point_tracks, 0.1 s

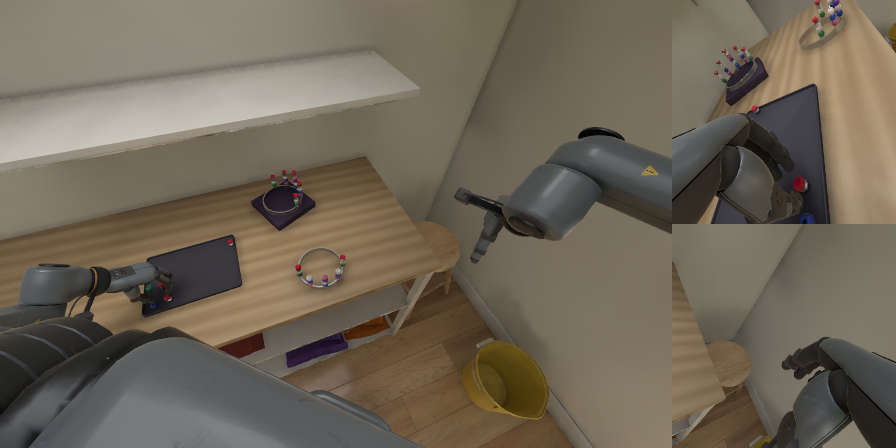R 305 26 526, 0 63 78, 61 -62 50, 96, tips 17 -13 122, 29 106 123, 6 107 125, -18 107 121. L -481 188 702, 0 63 77, -67 57 -47, 22, tips 17 -27 124, 25 -66 125, 6 -66 124, -13 -40 66. Camera 1500, 0 -63 -78
0: (518.3, 193.4, 0.433)
1: (475.8, 255.0, 0.497)
2: (494.1, 218.2, 0.555)
3: (0.017, -0.013, 0.122)
4: (0.029, 0.106, 0.123)
5: (0.006, 0.107, 0.125)
6: (-0.018, 0.107, 0.121)
10: (130.8, 270.5, 0.610)
11: (149.7, 297.8, 0.692)
12: (165.3, 286.9, 0.712)
13: (0.017, -0.027, 0.124)
14: (0.025, -0.066, 0.125)
15: (0.006, -0.066, 0.124)
16: (-0.013, -0.040, 0.066)

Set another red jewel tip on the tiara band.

0: (518.4, 193.2, 0.433)
1: (475.9, 254.9, 0.497)
2: (494.3, 218.1, 0.555)
10: (131.2, 270.4, 0.610)
11: (150.2, 297.8, 0.693)
12: (165.6, 286.9, 0.712)
14: (0.026, -0.066, 0.125)
15: (0.006, -0.065, 0.124)
16: (-0.013, -0.041, 0.066)
